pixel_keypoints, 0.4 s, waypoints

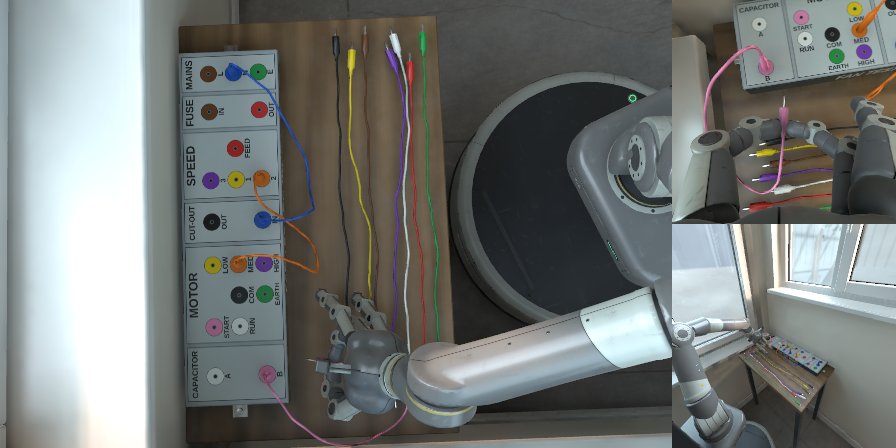R -6 207 1279, -49 5 87, 16 -98 15, 4, tips 0 -15 158, 30 95 176, 0 13 160, -30 101 174. Base. Camera 1373, -1 -12 -99

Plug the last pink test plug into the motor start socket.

R522688465474707461481690466t500516490i500499500m500476485r500497501
